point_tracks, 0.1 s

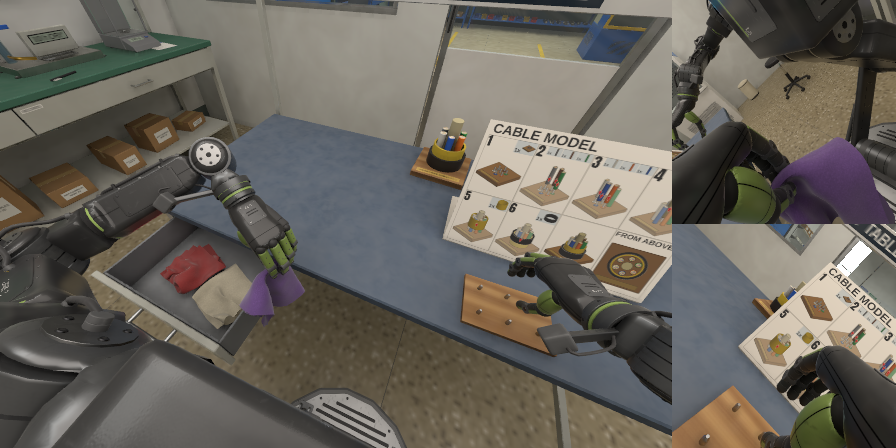R 342 119 457, 3 38 92, 8 -92 38, 43, tips 15 18 124, 21 76 125, 4 76 125, -12 76 122, -28 78 109. L -125 86 478, 15 78 61, -68 -36 64, 0, tips 16 -45 122, 20 -59 125, 4 -60 124, -13 -56 122, -27 -58 109. Base. Head 22 48. Camera 1318, 0 -67 -74
0: (575.3, 274.9, 0.346)
1: (522.5, 304.6, 0.445)
2: (515.6, 270.2, 0.469)
3: (0.015, 0.018, 0.124)
4: (0.021, 0.076, 0.125)
5: (0.004, 0.076, 0.125)
6: (-0.012, 0.076, 0.122)
7: (-0.028, 0.078, 0.109)
10: (247.9, 218.2, 0.405)
11: (268.0, 264.6, 0.484)
12: (273.2, 269.6, 0.471)
13: (0.016, -0.045, 0.122)
14: (0.020, -0.059, 0.125)
15: (0.004, -0.060, 0.124)
16: (-0.013, -0.056, 0.122)
17: (-0.027, -0.058, 0.109)
base: (0.000, 0.000, 0.000)
head: (0.384, 0.837)

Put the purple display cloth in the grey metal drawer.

0: (575.4, 274.9, 0.346)
1: (522.5, 304.5, 0.445)
2: (515.7, 270.3, 0.468)
3: (0.015, 0.017, 0.124)
6: (-0.013, 0.076, 0.122)
7: (-0.028, 0.077, 0.109)
10: (249.2, 228.5, 0.427)
11: (268.5, 271.7, 0.505)
12: (273.3, 276.6, 0.492)
13: (0.017, -0.059, 0.116)
14: (0.020, -0.048, 0.121)
15: (0.004, -0.055, 0.122)
